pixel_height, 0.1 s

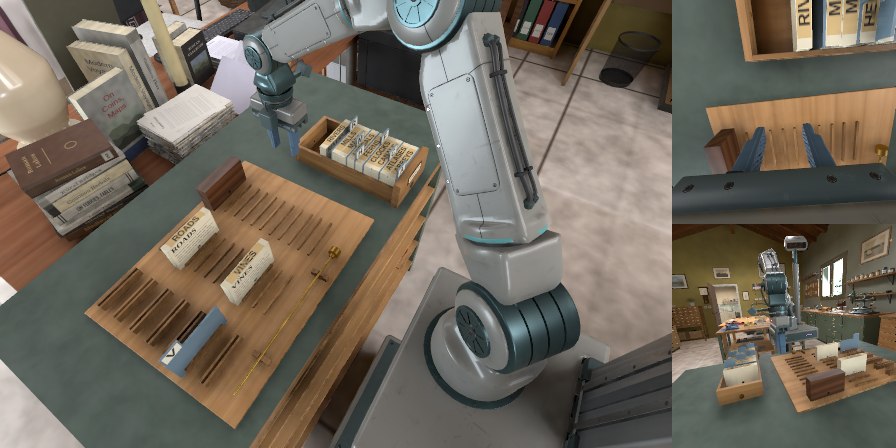R -126 554 624, 0 100 0, 84 0 -54, 44. Base. Camera 697, -1 81 59, 100 2 0

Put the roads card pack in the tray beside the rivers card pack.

R264156142500500500500 B500500500
